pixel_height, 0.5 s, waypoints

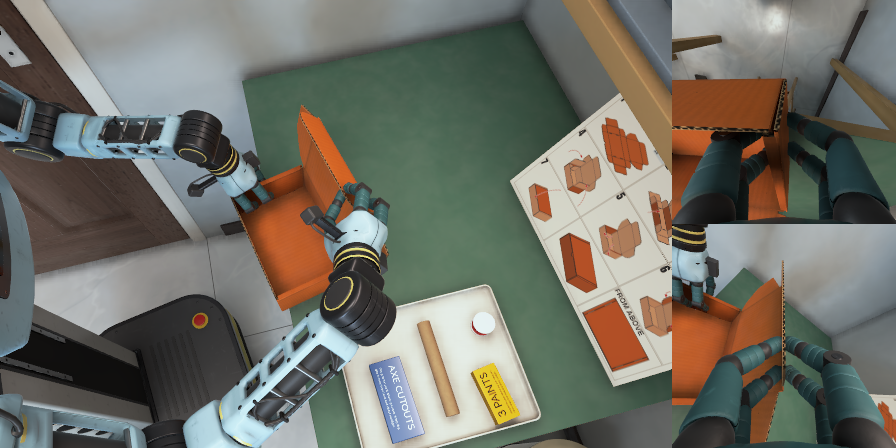R 1 661 354, -1 45 89, 70 -63 33, 0, tips 19 -7 129, 19 6 130, -19 5 131, -19 -8 131. L -189 870 480, 28 96 3, -38 8 92, 3, tips 19 8 130, 19 -11 131, -19 -10 130, -19 9 130. Base. Camera 901, -4 90 43, 100 4 0

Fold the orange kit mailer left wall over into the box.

R350198247487500529500t500519489i500467475m500467475r500534475 L258194031500500500497t500480489i500535476m500534475r500467478 B500500500
